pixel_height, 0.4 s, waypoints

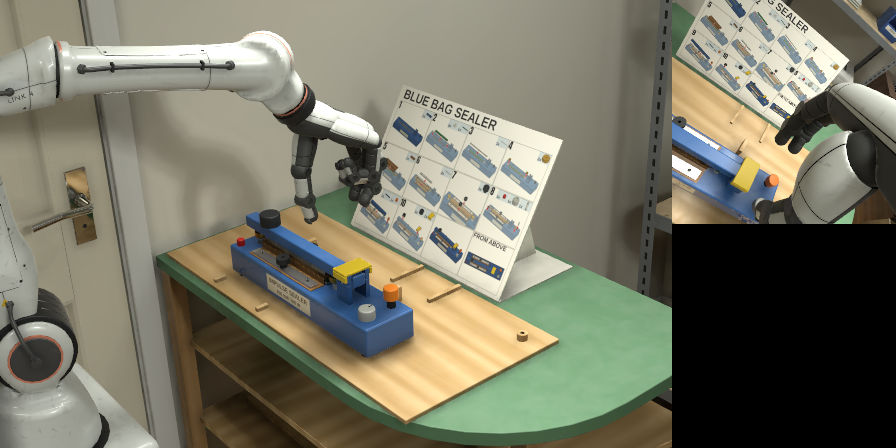R -39 701 1507, -1 100 0, 79 0 62, 75, tips 22 18 177, 34 114 178, 9 115 178, -14 57 94, -30 55 85. Base. Camera 960, -2 44 90, 100 5 0

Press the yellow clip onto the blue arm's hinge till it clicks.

done
